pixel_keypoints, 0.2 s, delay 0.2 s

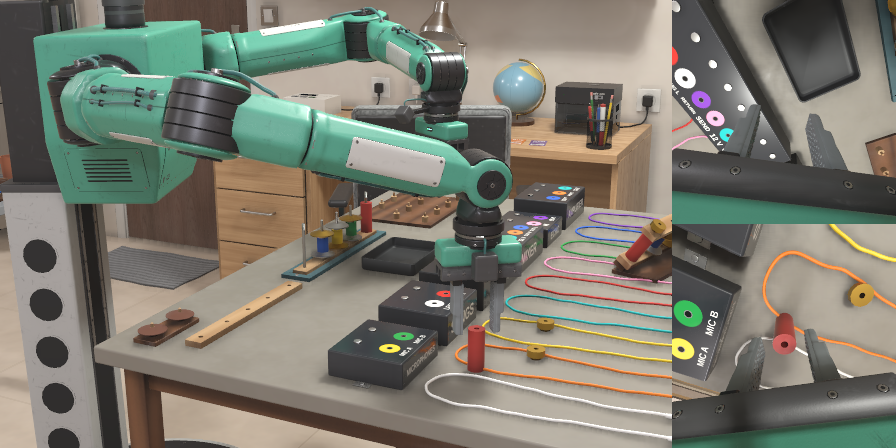R 196 139 1325, 2 96 27, 99 -5 12, 42. L 195 -74 1767, 2 96 27, -46 -23 86, 48. Base. Camera 569, -2 -96 -27

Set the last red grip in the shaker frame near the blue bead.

R640544504617667504660662504 L603345500 B500500500
